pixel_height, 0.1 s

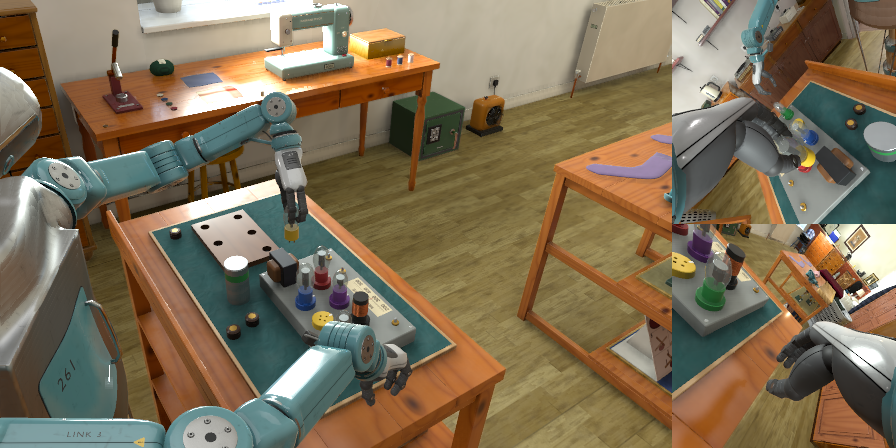R 103 811 675, 0 100 0, 76 0 65, 32, tips 15 23 125, 21 70 126, 4 70 126. L -79 680 1046, -1 100 0, -41 -1 91, 27, tips 14 -25 124, 21 -67 126, 4 -68 125. Base. Camera 915, 2 56 83, 100 -3 0

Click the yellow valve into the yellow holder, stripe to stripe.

R380391104500500500501t500500500i500501500m500499500 L299219247499509499485t502479494i499515496m500506498
